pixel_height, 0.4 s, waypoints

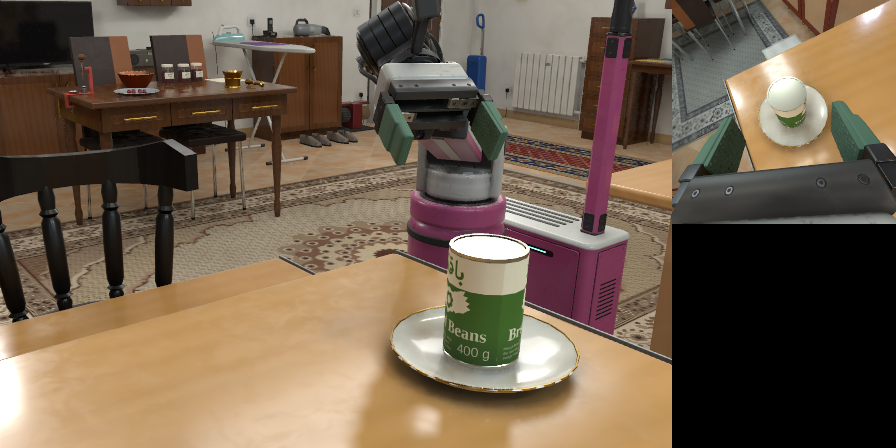R 117 138 724, 27 50 -83, -95 0 -31, 94. Camera 433, 0 30 95, 100 -1 0

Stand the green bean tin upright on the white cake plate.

done
